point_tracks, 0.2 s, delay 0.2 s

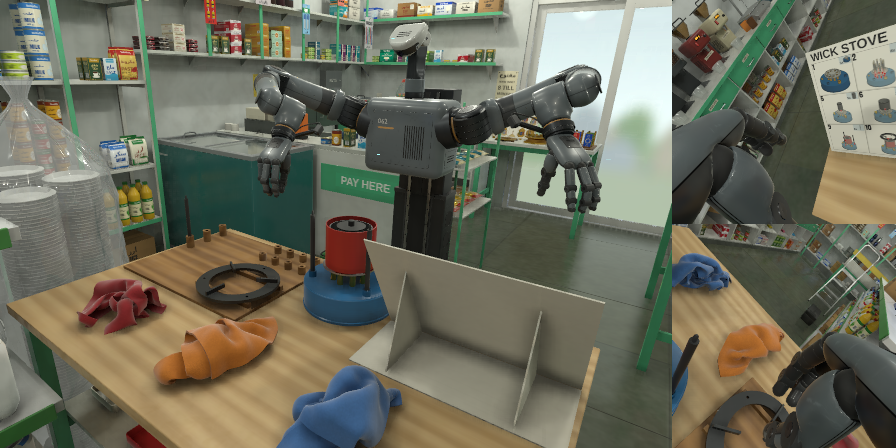R -155 -92 1141, -4 95 30, -36 27 -89, 26, tips 17 26 124, 25 68 125, 6 68 125, -13 41 67. L 483 -57 935, -2 94 33, -18 -33 93, 96, tips 17 13 122, 29 -106 123, 6 -107 125, -18 -107 121. Camera 579, 2 -94 -33
0: (276.6, 142.5, 1.105)
1: (280.8, 186.5, 1.162)
2: (272.4, 189.9, 1.121)
3: (0.017, 0.026, 0.124)
4: (0.025, 0.068, 0.125)
5: (0.006, 0.068, 0.125)
6: (-0.013, 0.041, 0.067)
10: (568.3, 141.3, 0.896)
11: (540.8, 190.1, 0.989)
12: (576.2, 204.6, 0.881)
13: (0.017, 0.013, 0.122)
14: (0.029, -0.106, 0.123)
15: (0.006, -0.107, 0.125)
16: (-0.018, -0.107, 0.121)

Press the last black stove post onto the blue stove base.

0: (250.5, 142.7, 1.161)
1: (256.6, 184.6, 1.219)
2: (245.8, 187.6, 1.180)
3: (0.016, 0.025, 0.123)
10: (568.7, 141.4, 0.895)
11: (541.1, 190.1, 0.989)
12: (576.6, 204.6, 0.881)
